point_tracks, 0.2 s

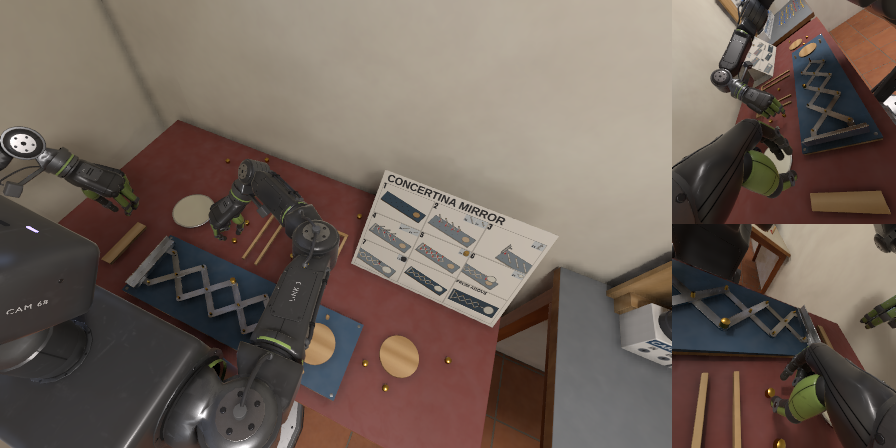R -307 31 909, -9 56 83, -86 37 -34, 14, tips 15 26 125, 15 68 125, 6 44 75, -10 40 66, -21 39 60. L -550 -40 798, -5 54 84, -100 -9 -1, 22, tips 15 -29 124, 24 -65 125, 6 -66 125, -10 -40 66, -22 -39 60. Base. Camera 838, 6 -54 -84
0: (221.2, 209.1, 0.810)
1: (235.7, 231.3, 0.915)
2: (224.2, 235.8, 0.904)
3: (0.015, 0.026, 0.125)
4: (0.015, 0.068, 0.125)
5: (0.006, 0.044, 0.075)
6: (-0.010, 0.040, 0.066)
7: (-0.021, 0.039, 0.060)
10: (92.2, 176.2, 0.698)
11: (112.2, 206.7, 0.798)
12: (128.4, 208.1, 0.799)
13: (0.015, -0.029, 0.124)
14: (0.024, -0.065, 0.125)
15: (0.006, -0.066, 0.125)
16: (-0.010, -0.040, 0.066)
17: (-0.022, -0.039, 0.060)
base: (0.000, 0.000, 0.000)

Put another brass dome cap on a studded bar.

0: (221.1, 209.3, 0.810)
1: (235.8, 231.2, 0.915)
2: (224.1, 235.9, 0.903)
6: (-0.010, 0.040, 0.065)
10: (92.1, 176.2, 0.698)
11: (112.2, 206.7, 0.799)
12: (128.4, 208.1, 0.799)
13: (0.015, -0.028, 0.124)
17: (-0.021, -0.039, 0.060)
